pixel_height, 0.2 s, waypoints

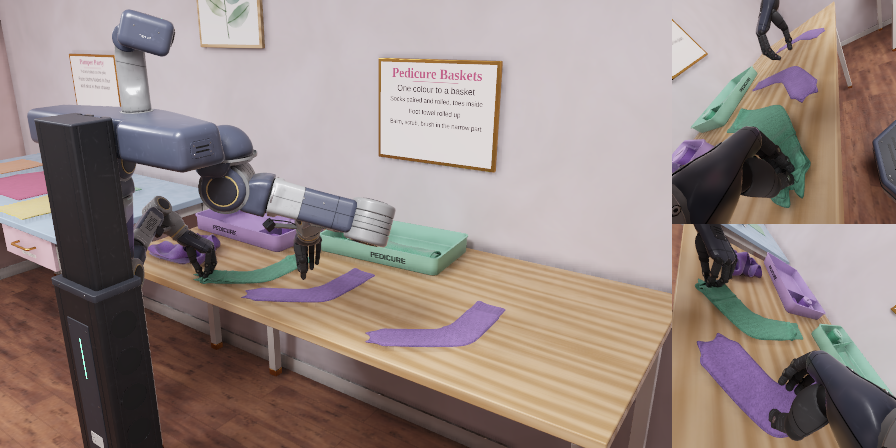R -107 664 1553, 0 100 1, -13 -1 99, 35, tips 15 22 124, 21 72 125, 4 71 125, -12 71 121, -28 74 109. L -417 733 1706, 7 100 -4, -100 8 4, 0, tips 14 -40 125, 21 -52 126, 4 -51 125, -13 -47 122, -27 -49 110. Base. Camera 751, -1 32 95, 100 2 0

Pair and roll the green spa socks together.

R302270087500500500501t500500500i501501500m500501500l500500500 L203273018500500503500t504472488i498514494m500507497r500500500l500500500 B500500500
